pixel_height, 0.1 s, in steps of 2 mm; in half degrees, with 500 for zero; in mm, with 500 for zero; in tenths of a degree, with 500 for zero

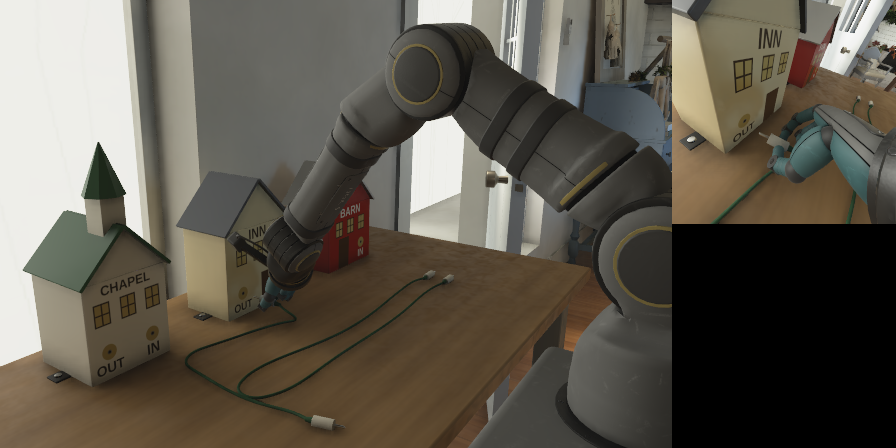R -105 391 901, -46 86 23, 45 0 90, 2, tips 16 28 90, 18 47 92, 6 38 52. Base. Camera 1181, 0 27 96, 100 0 0

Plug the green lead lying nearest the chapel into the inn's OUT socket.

R263305394499518499498t501512494i500489493m500500501 B500500500
